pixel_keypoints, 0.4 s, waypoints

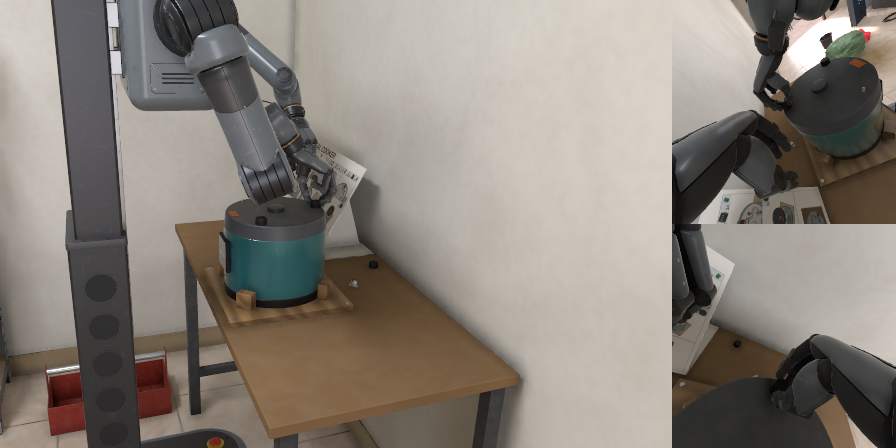R -51 -64 1530, -4 94 33, 100 2 8, 17, tips 16 30 123, 25 63 124, 6 64 124, -14 43 56. L -105 -153 1675, -5 94 33, -52 -30 80, 29, tips 17 -24 123, 26 -70 125, 6 -69 124, -13 -40 67. Base. Camera 682, 5 -94 -33

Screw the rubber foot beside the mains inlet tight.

R480390501469460500487461501t500499500i500501500m500501500r500499501 L462350501455412502466419498t500500500i500501500m500500500r500500500 B500500500
